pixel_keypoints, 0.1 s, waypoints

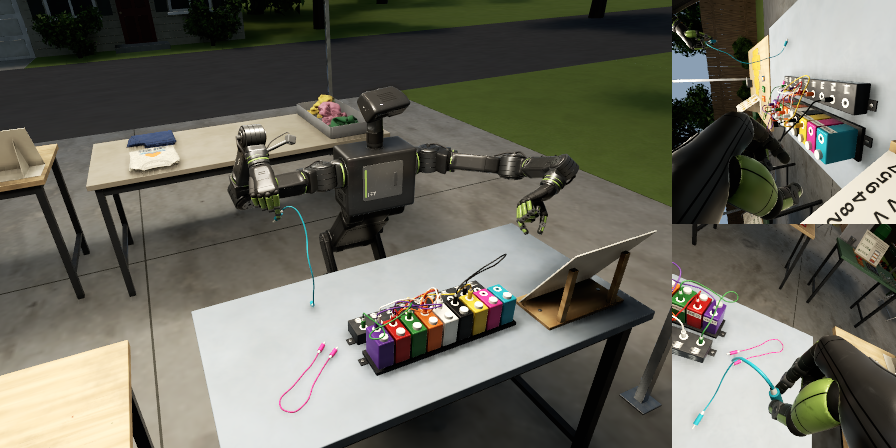R -164 -31 1258, 17 84 51, 20 48 -85, 1, tips 15 35 124, 16 57 126, 7 45 64, -11 43 57, -22 42 52. L 588 18 1347, -3 96 -28, 100 0 -9, 13, tips 15 -27 124, 16 -66 126, 7 -44 74, -10 -40 66, -21 -39 59. Base. Camera 935, -4 -87 -49

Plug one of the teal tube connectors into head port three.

R428389476445445477446447482t501509498i501492498m500499500r501499501l500500500 L691451500701507499687507500t500499500i500500500m500500500r500500500l500500500 B500500500
